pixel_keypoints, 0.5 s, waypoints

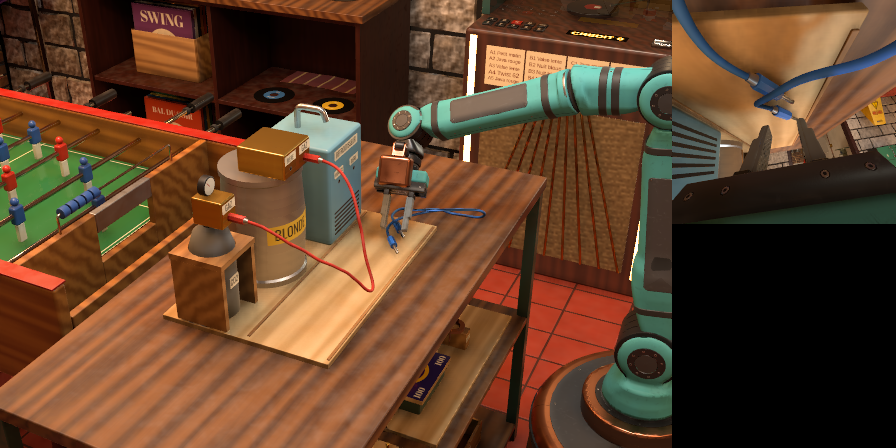R 126 1 1939, -18 96 -23, 96 12 -25, 36. Camera 1029, -2 -87 -50

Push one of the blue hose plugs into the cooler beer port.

R559440503541518500567520503
